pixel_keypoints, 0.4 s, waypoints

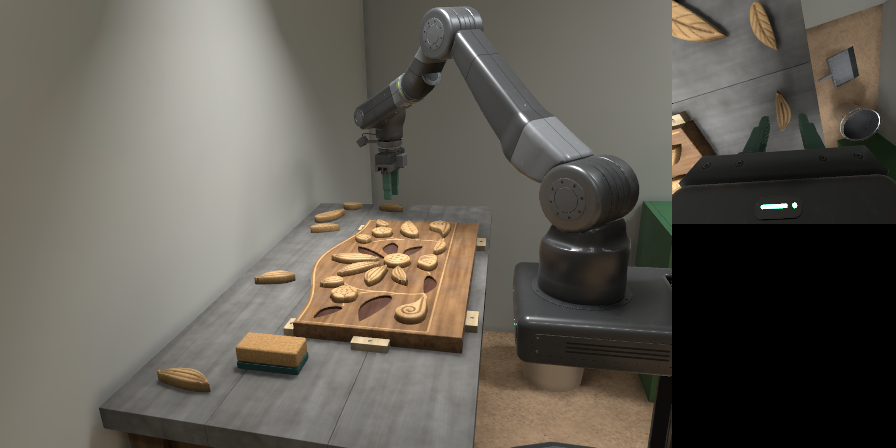R 157 -88 1507, 7 95 32, 46 -31 83, 41. Base. Camera 1259, -7 -95 -32

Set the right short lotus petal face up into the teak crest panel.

R553406506 B500500500
